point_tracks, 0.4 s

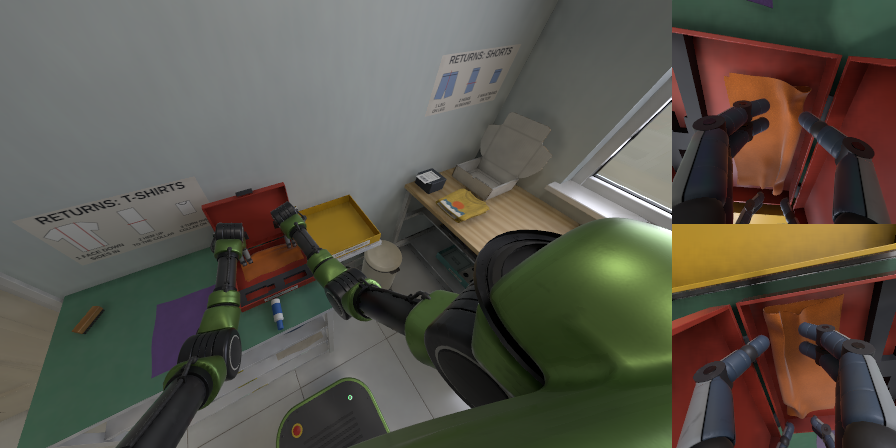R -201 69 972, 0 66 75, 37 70 -61, 32, tips 0 -25 146, 12 24 147, -12 24 147. L -368 133 914, 0 66 75, -48 -66 58, 32, tips 0 25 146, 12 -24 147, -12 -24 147. Base. Camera 1615, 0 -66 -75
0: (284.2, 220.4, 0.882)
1: (287.3, 234.5, 0.988)
2: (290.3, 243.4, 0.956)
3: (0.000, -0.025, 0.146)
4: (0.012, 0.024, 0.147)
5: (-0.012, 0.024, 0.147)
10: (235.0, 237.7, 0.824)
11: (243.2, 251.1, 0.929)
12: (246.4, 260.4, 0.899)
13: (0.000, 0.025, 0.146)
14: (0.012, -0.024, 0.147)
15: (-0.012, -0.024, 0.147)
base: (0.000, 0.000, 0.000)

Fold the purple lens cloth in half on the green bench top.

0: (282.4, 221.0, 0.847)
1: (285.7, 235.3, 0.954)
2: (289.0, 245.2, 0.920)
3: (0.000, -0.027, 0.145)
4: (0.012, 0.026, 0.147)
5: (-0.012, 0.026, 0.146)
10: (230.3, 238.0, 0.791)
11: (239.2, 251.6, 0.897)
12: (242.8, 262.1, 0.865)
13: (0.000, 0.027, 0.145)
14: (0.012, -0.026, 0.147)
15: (-0.012, -0.026, 0.147)
